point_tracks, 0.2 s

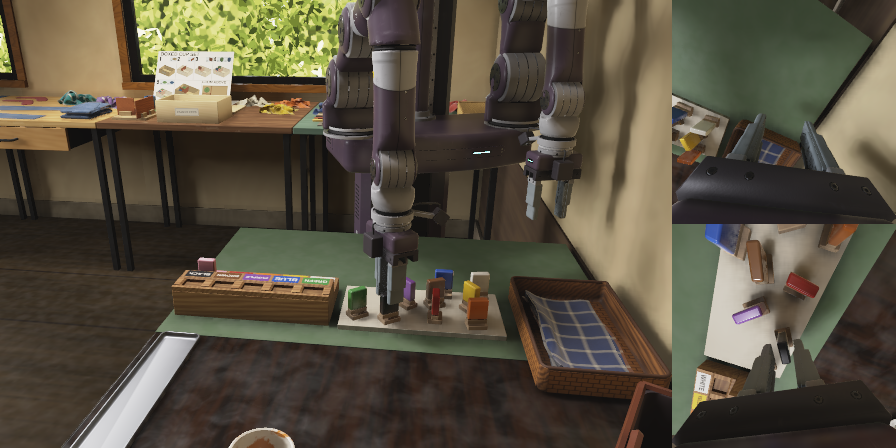R 94 119 969, 0 94 35, 43 32 -85, 28. L 425 -25 1119, 0 93 36, 99 -6 15, 50. Base. Camera 525, 0 -93 -36
0: (390.7, 226.7, 0.927)
1: (381.7, 285.1, 0.990)
2: (395.8, 296.7, 0.949)
10: (553.7, 152.5, 1.076)
11: (561.4, 209.7, 1.124)
12: (529.1, 211.7, 1.114)
base: (0.000, 0.000, 0.000)

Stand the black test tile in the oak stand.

0: (390.5, 232.1, 0.931)
1: (381.6, 290.0, 0.993)
2: (395.6, 301.7, 0.953)
10: (553.7, 152.5, 1.076)
11: (561.5, 209.8, 1.124)
12: (529.2, 211.7, 1.114)
